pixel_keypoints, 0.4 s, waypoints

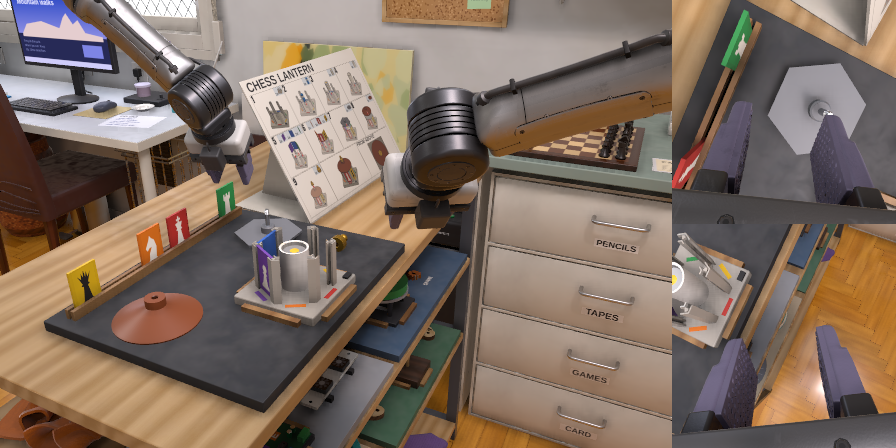R 98 -17 738, -5 37 93, 100 -5 7, 44. L -180 -91 1048, 13 58 80, 98 6 -20, 44. Base. Camera 513, -2 -90 -43

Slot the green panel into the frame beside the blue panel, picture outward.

R598410501 L360336578402408561375401573 B500500500
